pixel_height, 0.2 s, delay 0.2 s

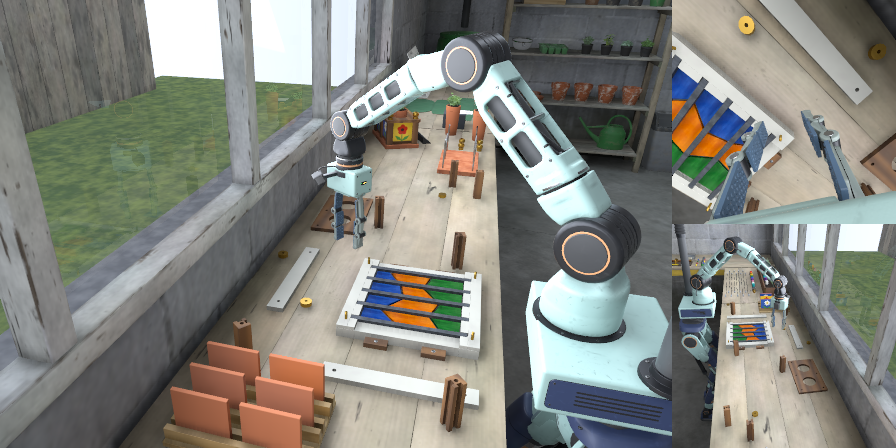R 37 585 1152, 1 100 0, -69 1 73, 54. Base. Camera 708, 0 43 90, 100 -1 0

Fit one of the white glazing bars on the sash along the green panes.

R306237105500444501500 B500500500
